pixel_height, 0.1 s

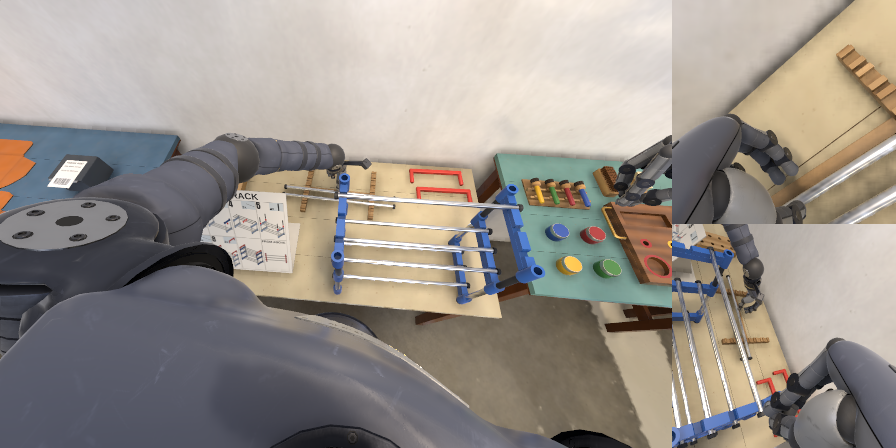R 430 298 197, 0 100 1, -64 -1 77, 0, tips 13 41 124, 24 47 125, 6 51 124, -10 41 61, -21 40 55. L 14 759 554, -3 97 -22, -14 -23 -96, 22, tips 15 -28 124, 24 -65 125, 7 -65 125, -9 -40 66, -21 -39 60. Base. Head 25 63. Camera 821, 0 89 45, 100 0 0

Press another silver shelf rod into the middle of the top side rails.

R630196522t500503499i500502500m500499500r500500500l501501500 L339187047500500500501t500501500i501500500m500500500r500501499l500500500 B500500500
